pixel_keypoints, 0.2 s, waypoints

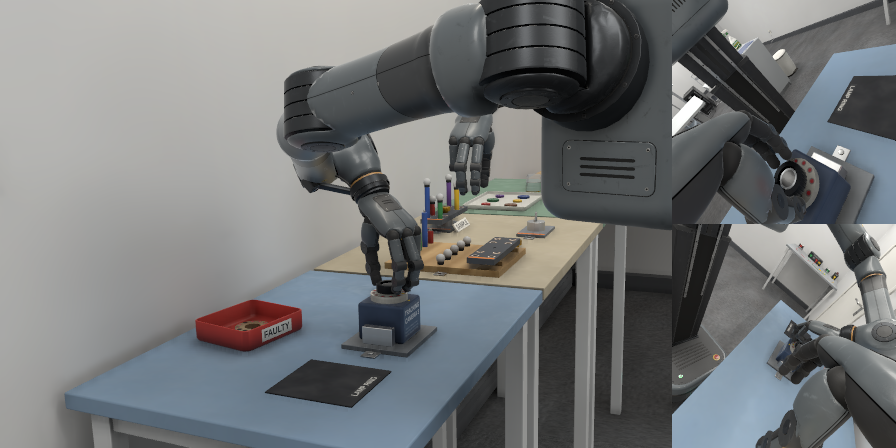R 254 -74 1423, 3 98 18, -45 17 -88, 72, tips 16 2 124, 28 91 125, 6 91 125, -13 40 66. L 82 87 1230, 5 98 18, -57 -12 81, 44, tips 17 -16 123, 26 -77 125, 6 -77 125, -13 -40 66. Base. Camera 420, -4 -98 -19

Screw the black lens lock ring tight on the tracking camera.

R639338500646433501630442498t500499500i500500500m500500500r500500500 L548470498534581490568585509t500500500i500500500m500500500r500500500 B500500500
